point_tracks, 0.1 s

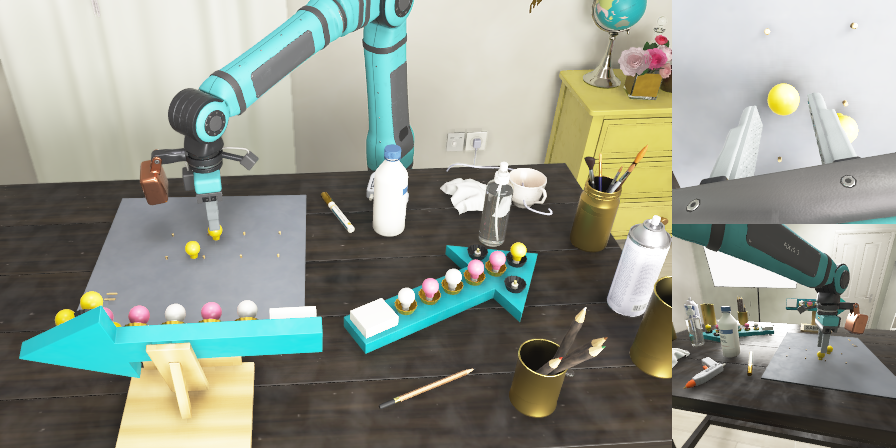R -243 -14 1310, 1 80 60, 19 59 -79, 40. Camera 834, 0 -80 -60
0: (204.9, 164.4, 1.238)
1: (211.7, 207.6, 1.333)
2: (213.2, 225.0, 1.286)

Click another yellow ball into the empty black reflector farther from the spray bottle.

0: (206.2, 171.7, 1.248)
1: (212.8, 214.0, 1.343)
2: (214.3, 231.5, 1.296)
